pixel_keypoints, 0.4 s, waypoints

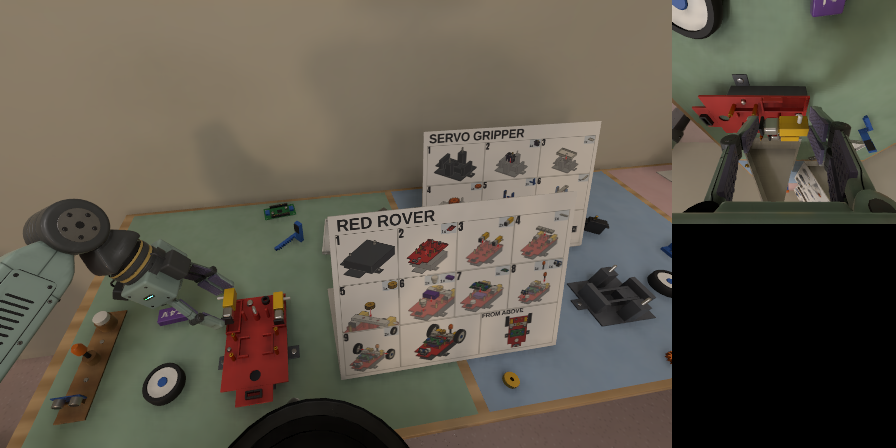R -217 144 535, 49 56 67, -15 -70 70, 63. Base. Head -8 45. Camera 573, 0 -71 -71

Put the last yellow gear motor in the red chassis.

R323574503379644511383593495 B500500500 E502500
